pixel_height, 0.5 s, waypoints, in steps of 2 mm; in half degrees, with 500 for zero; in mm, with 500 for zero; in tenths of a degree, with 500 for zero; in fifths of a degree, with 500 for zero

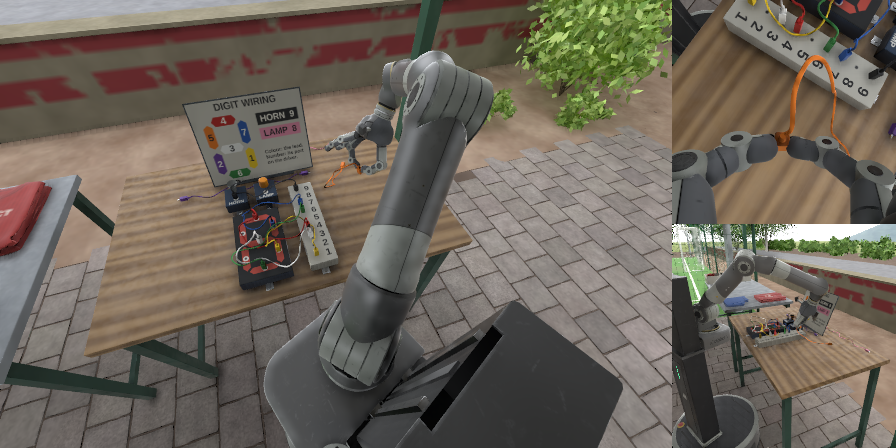R 76 579 665, -35 89 -29, -72 -5 69, 7, tips 0 -18 157, 30 125 156, 0 12 159, -30 126 155. Base. Head -40 53. Camera 1558, 0 80 60, 100 0 0

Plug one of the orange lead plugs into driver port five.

R309190463469445515493t500523485i500501499m500465472r500499501 B500500500
